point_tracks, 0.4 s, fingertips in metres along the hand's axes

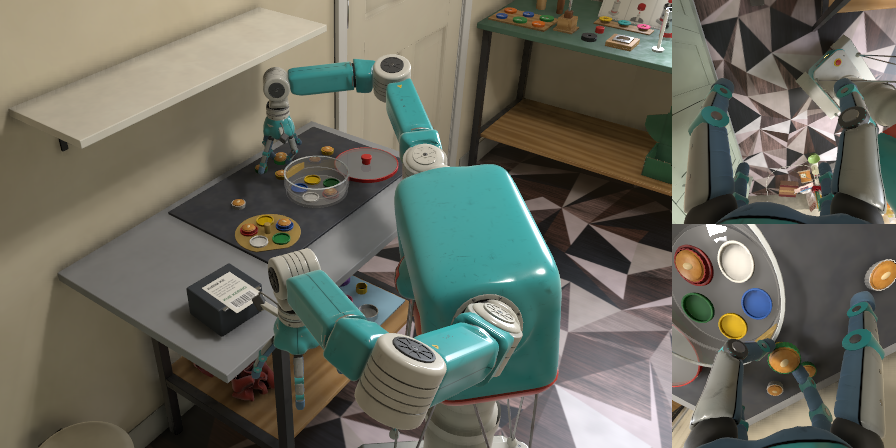R -148 -177 1978, 1 81 59, -85 -31 43, 31, tips 0 -22 123, 86 0 117, 0 23 123, -87 0 116. L -64 252 1271, 0 82 58, -8 -58 81, 126, tips 0 73 123, 73 0 123, 0 -73 123, -73 0 123. Base. Camera 1081, 0 -82 -57
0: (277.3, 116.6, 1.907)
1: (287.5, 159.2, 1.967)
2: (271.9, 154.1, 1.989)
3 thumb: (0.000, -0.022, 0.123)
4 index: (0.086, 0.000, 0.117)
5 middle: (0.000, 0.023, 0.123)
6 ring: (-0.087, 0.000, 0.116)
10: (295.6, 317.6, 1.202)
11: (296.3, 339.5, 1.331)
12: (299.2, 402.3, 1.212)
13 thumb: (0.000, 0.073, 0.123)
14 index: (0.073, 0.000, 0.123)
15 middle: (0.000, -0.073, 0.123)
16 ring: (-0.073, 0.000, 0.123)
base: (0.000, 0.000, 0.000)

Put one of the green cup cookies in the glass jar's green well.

0: (315.5, 118.0, 1.904)
1: (321.0, 160.8, 1.963)
2: (312.4, 155.6, 1.985)
3 thumb: (0.000, -0.015, 0.121)
4 index: (0.084, 0.000, 0.118)
5 middle: (0.000, 0.013, 0.120)
6 ring: (-0.087, 0.000, 0.115)
10: (295.8, 317.6, 1.202)
11: (296.3, 339.5, 1.331)
12: (299.2, 402.2, 1.212)
